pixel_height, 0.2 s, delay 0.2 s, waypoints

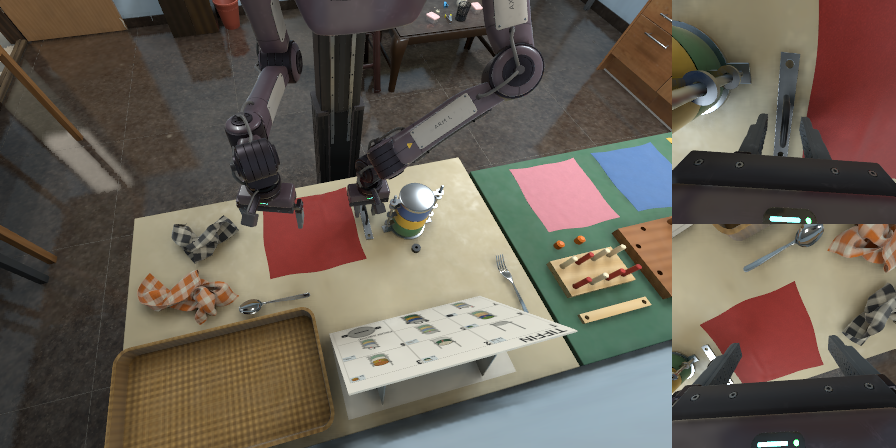R -139 641 385, 0 100 0, -100 0 9, 110. L 95 814 521, 0 100 -1, -99 0 -16, 40. Base. Camera 844, 1 86 51, 100 -1 0

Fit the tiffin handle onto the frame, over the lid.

R274220203 L364211031501501501460 B500500500
